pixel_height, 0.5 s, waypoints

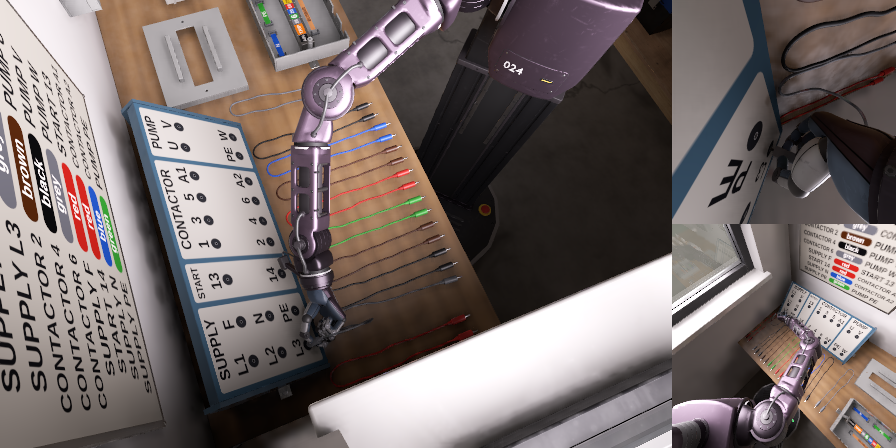R -7 884 72, -35 8 -93, 76 60 -23, 0, tips 14 31 90, 15 50 92, 5 38 53, -8 37 46, -18 35 43. Base. Camera 958, 4 94 34, 100 -4 0

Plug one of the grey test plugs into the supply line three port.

R306345069500501501501t506525480i507475479m500500500r500500500l500501500 B500500500
